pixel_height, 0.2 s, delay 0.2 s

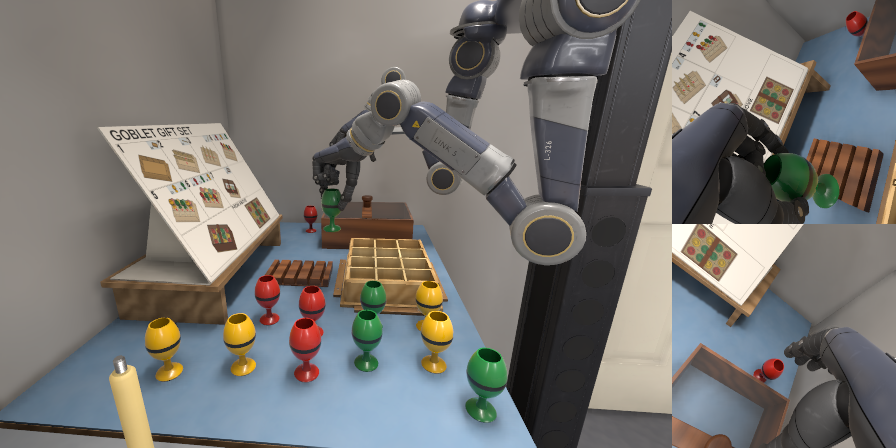R 50 111 995, 0 100 0, -100 0 9, 96, tips 15 -12 123, 21 106 124, 4 106 125, -13 107 122, -28 104 102. L -9 161 676, -22 98 3, 65 17 -74, 26, tips 15 -18 124, 15 -73 125, 6 -45 62, -10 -42 56, -22 -42 51. Base. Camera 364, 0 30 95, 100 1 0

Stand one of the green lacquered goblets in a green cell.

R352157253 L359205174501503500484t500488498i501512498m500501501r500500500l500500500 B500500500
